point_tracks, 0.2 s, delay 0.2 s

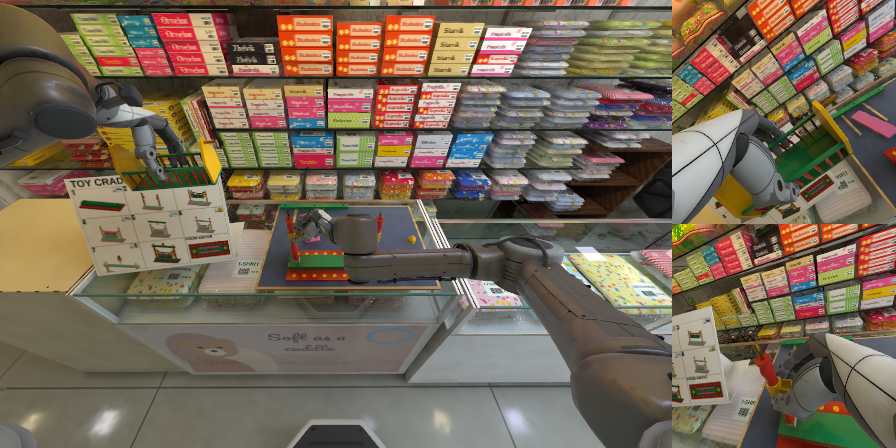R -112 32 632, -75 47 47, 5 -67 74, 17, tips 16 34 134, 26 67 136, 7 68 135, -11 46 60. L -359 -123 486, 0 73 68, 9 68 -73, 50, tips 13 -17 133, 26 -87 135, 7 -81 135, -11 -47 60. Base. Head 0 43. Camera 1479, 0 -73 -68
0: (326.4, 213.6, 0.576)
1: (294.0, 239.0, 0.618)
2: (296.4, 229.6, 0.646)
3: (0.016, 0.034, 0.134)
4: (0.026, 0.067, 0.136)
5: (0.007, 0.068, 0.135)
6: (-0.011, 0.046, 0.060)
10: (136.4, 106.2, 0.404)
11: (162.0, 174.7, 0.460)
12: (176.4, 158.9, 0.511)
13: (0.013, -0.017, 0.133)
14: (0.026, -0.087, 0.135)
15: (0.007, -0.081, 0.135)
16: (-0.011, -0.047, 0.060)
base: (0.000, 0.000, 0.000)
head: (0.000, 0.749)

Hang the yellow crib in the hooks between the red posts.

0: (326.4, 213.5, 0.576)
1: (293.5, 240.9, 0.612)
2: (296.9, 227.7, 0.652)
3: (0.015, 0.026, 0.134)
4: (0.026, 0.075, 0.136)
5: (0.007, 0.076, 0.135)
6: (-0.011, 0.044, 0.069)
10: (136.3, 106.0, 0.404)
11: (163.5, 172.8, 0.465)
12: (174.9, 160.2, 0.506)
13: (0.011, -0.031, 0.131)
14: (0.026, -0.077, 0.134)
15: (0.007, -0.080, 0.135)
head: (0.003, 0.749)
